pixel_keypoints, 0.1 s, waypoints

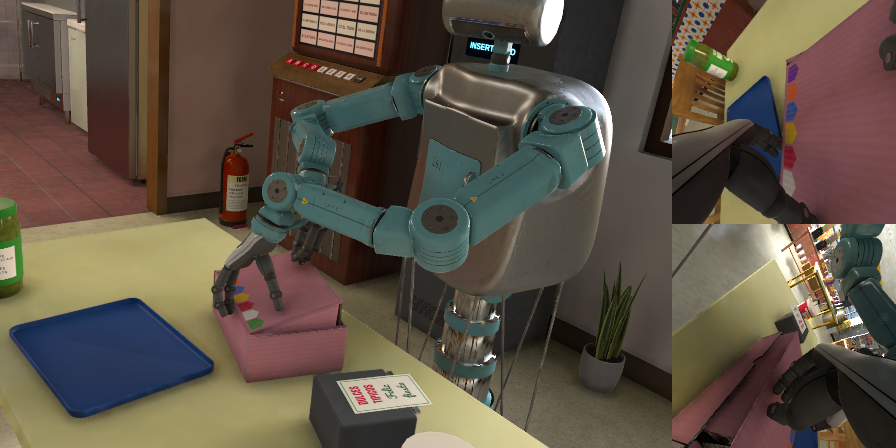R -76 62 1338, -44 88 17, 37 35 -86, 12, tips 15 33 124, 21 60 125, 4 60 125. L -152 149 1202, 13 99 -1, 93 -12 -35, 90, tips 15 5 125, 22 -99 125, 4 -101 126. Base. Camera 667, 10 -94 -34

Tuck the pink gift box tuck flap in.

R489472503460544505466556501t500500500i500500500 L406509490440604489390612489t500498500i500500501m500500500 B500500500
